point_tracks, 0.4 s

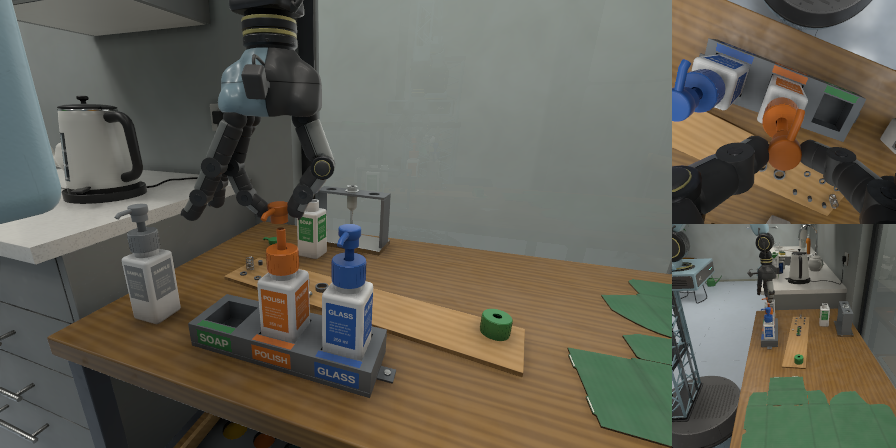R -74 -29 430, -1 94 33, -100 -2 4, 21, tips 0 -23 175, 30 101 175, 0 21 177, -30 94 176. Base. Camera 339, 0 -95 -32
0: (272.4, 101.8, 0.390)
1: (293.1, 200.9, 0.429)
2: (262.0, 200.3, 0.431)
3: (0.000, -0.023, 0.175)
4: (0.030, 0.101, 0.175)
5: (0.000, 0.021, 0.177)
6: (-0.030, 0.094, 0.176)
base: (0.000, 0.000, 0.000)

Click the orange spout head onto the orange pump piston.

0: (272.1, 102.8, 0.390)
1: (287.9, 202.0, 0.428)
2: (267.7, 201.8, 0.429)
3: (0.000, 0.000, 0.166)
4: (0.030, 0.107, 0.170)
5: (0.000, -0.014, 0.160)
